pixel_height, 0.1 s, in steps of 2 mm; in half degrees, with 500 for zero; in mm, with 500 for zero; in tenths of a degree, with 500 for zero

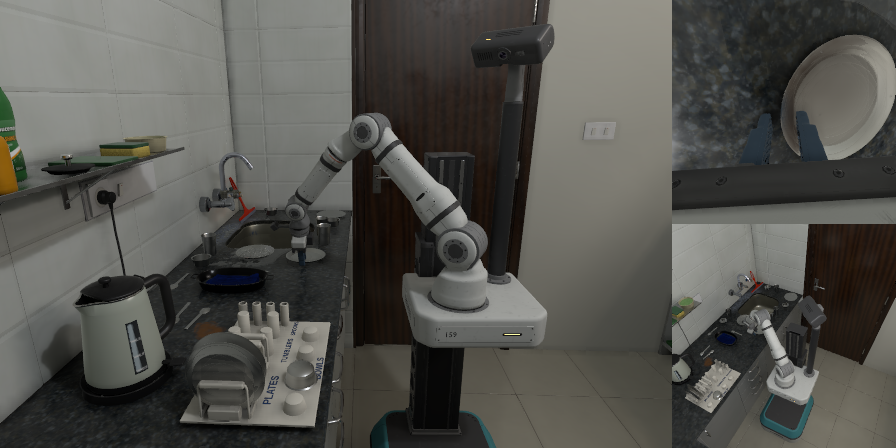R -130 557 1420, 2 95 31, 6 -31 95, 24. Base. Camera 1419, 0 29 96, 100 2 0

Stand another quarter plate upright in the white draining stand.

R302260427500500500500 B500500500
